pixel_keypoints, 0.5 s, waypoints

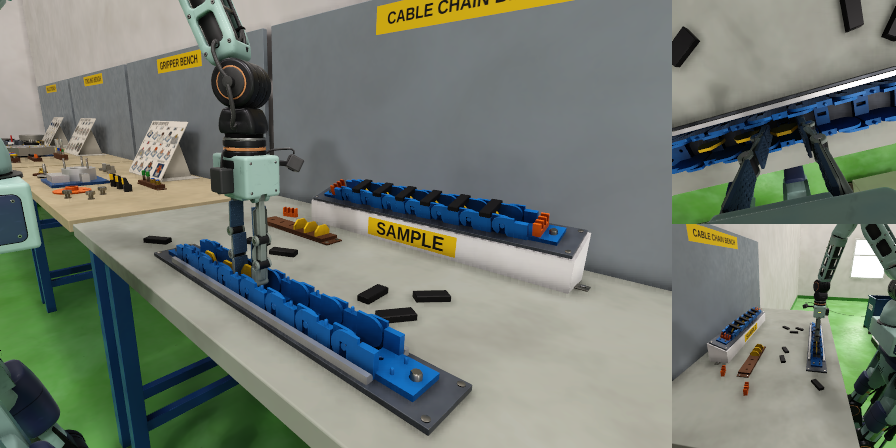R -141 71 616, -2 97 26, 71 20 -68, 45. Base. Camera 282, 2 -96 -26

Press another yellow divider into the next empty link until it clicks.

R410472509405571503424587514 B500500500
